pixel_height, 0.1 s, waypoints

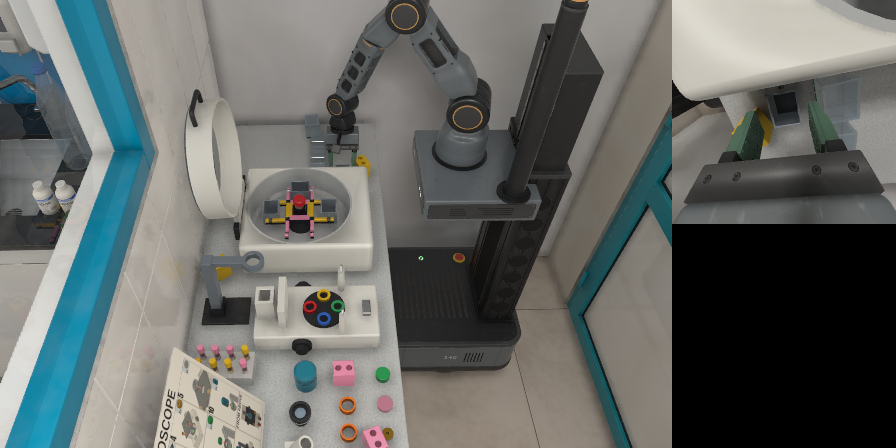R 14 1139 1272, 0 98 -20, -100 0 0, 56. Base. Camera 1228, 0 75 67, 100 0 0

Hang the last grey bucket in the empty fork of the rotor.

R341161082500499500500 B500500500
